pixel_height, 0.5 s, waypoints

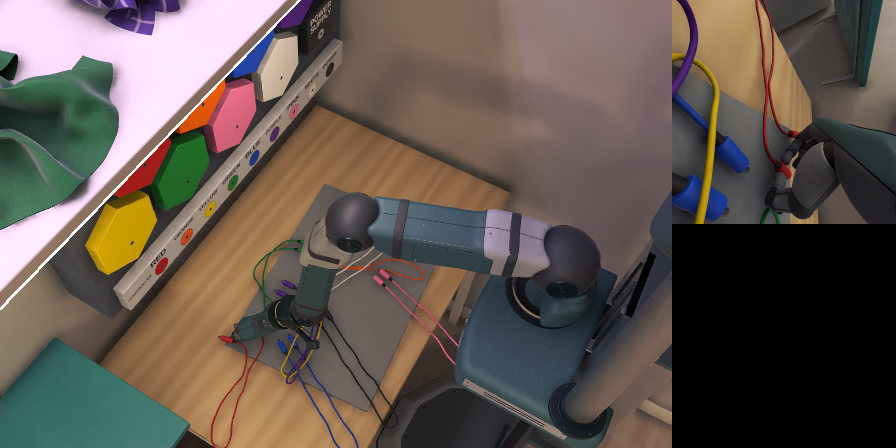R -175 1486 697, -19 87 46, -93 -1 -36, 7, tips 17 27 106, 19 56 107, 6 44 74. Base. Camera 1493, 1 83 55, 100 -1 0

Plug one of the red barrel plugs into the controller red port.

R251326006500500500493t501509497i501494496m500500497 B500500500
